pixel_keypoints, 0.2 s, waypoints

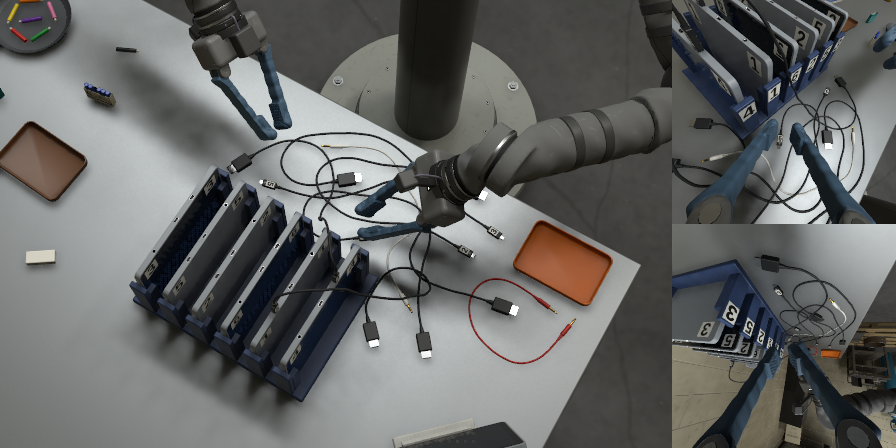R -91 -143 1617, 42 83 35, 66 -55 51, 15. L 49 -4 1638, -69 33 65, -10 -93 36, 20. Camera 2444, -2 -36 -93

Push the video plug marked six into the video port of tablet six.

R400244500429362500445344500 L592454502
